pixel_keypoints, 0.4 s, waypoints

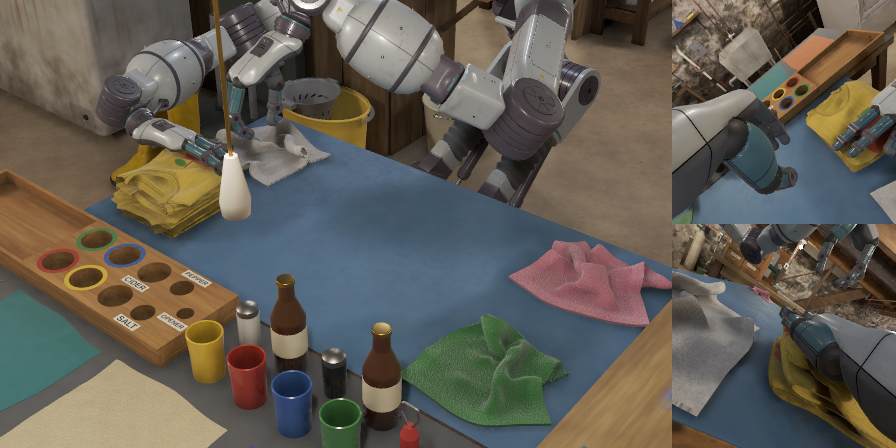R -278 -76 1967, 38 90 22, 65 -9 -76, 33, tips 73 128 92, 37 175 121, 7 188 127. L -143 -187 1746, 3 84 55, 78 -36 52, 39, tips 21 -28 153, 30 -88 155, 6 -88 154. Base. Camera 1805, -3 -83 -55

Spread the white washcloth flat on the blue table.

R344317486357402490371400486t500500499i501502498m500501499 L416255500t500500500i500500500m500500500
